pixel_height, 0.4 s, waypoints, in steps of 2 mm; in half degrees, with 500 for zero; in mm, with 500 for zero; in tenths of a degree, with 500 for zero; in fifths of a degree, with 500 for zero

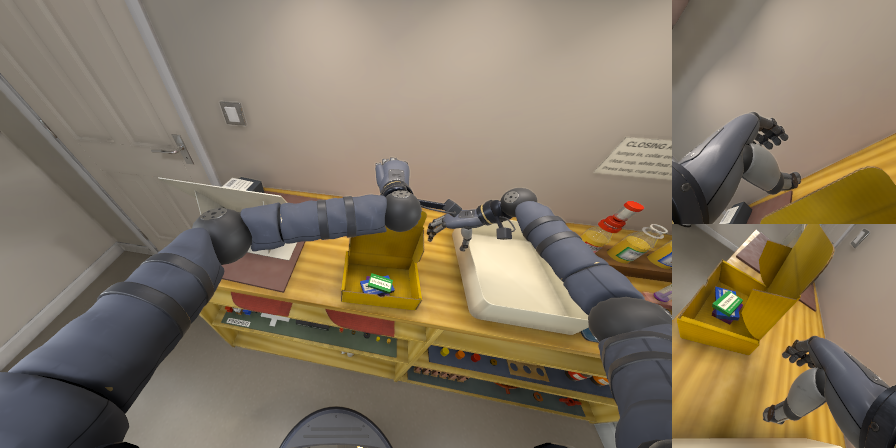R 353 570 473, 0 100 0, -89 0 45, 83, tips 15 -2 125, 21 95 125, 4 96 125, -12 96 122, -27 97 106. L 154 371 505, 7 79 61, -9 62 -78, 53, tips 15 -13 125, 21 -80 126, 4 -80 125, -13 -81 122, -28 -83 109. Base. Head 0 46. Camera 1544, 0 72 70, 100 0 0

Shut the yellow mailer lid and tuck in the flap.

R446241487500500500499t500500500i500500500m500500500r500500500l500500500 L391186577504500500499t500500500r500500500l501501500
